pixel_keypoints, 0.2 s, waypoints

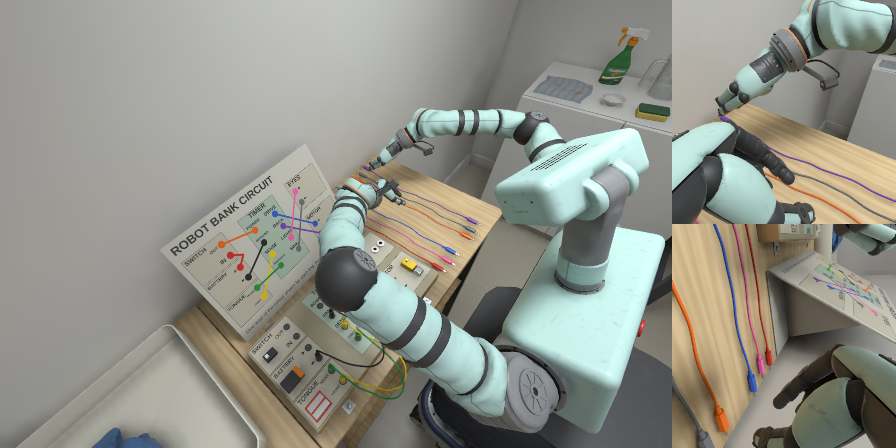R 125 -192 982, -44 19 88, -68 57 -46, 12, tips 13 22 105, 13 56 106, 5 37 62. L 176 -71 832, 79 36 50, 13 69 -71, 11, tips 13 -23 105, 13 -56 105, 6 -37 62. Base. Camera 1568, -9 -64 -77

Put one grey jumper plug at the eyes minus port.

R557400539536413531532418537t500500500i501499500m500499500 L536433536568465534563452540t500500500i500500500m500501499 B500500500
